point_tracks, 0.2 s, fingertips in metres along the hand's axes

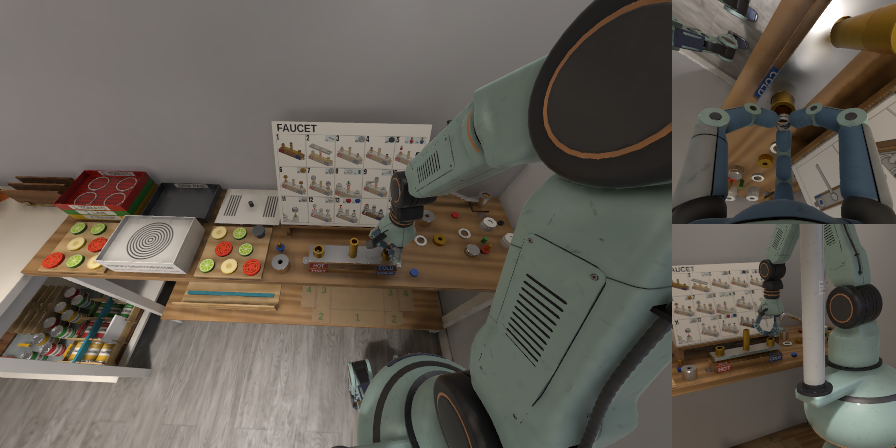R 154 71 674, 0 57 82, -10 -82 56, 14, tips 0 -16 132, 13 7 132, -12 7 132. Base. Camera 689, 0 -57 -82
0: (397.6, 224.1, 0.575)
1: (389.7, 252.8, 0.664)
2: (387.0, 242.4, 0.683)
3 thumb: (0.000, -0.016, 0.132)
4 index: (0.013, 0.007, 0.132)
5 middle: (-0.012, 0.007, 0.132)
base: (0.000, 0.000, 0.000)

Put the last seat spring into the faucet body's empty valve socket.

0: (396.8, 225.5, 0.579)
1: (388.4, 251.7, 0.672)
2: (386.9, 245.6, 0.684)
3 thumb: (0.000, -0.014, 0.130)
4 index: (0.009, 0.005, 0.129)
5 middle: (-0.008, 0.005, 0.130)
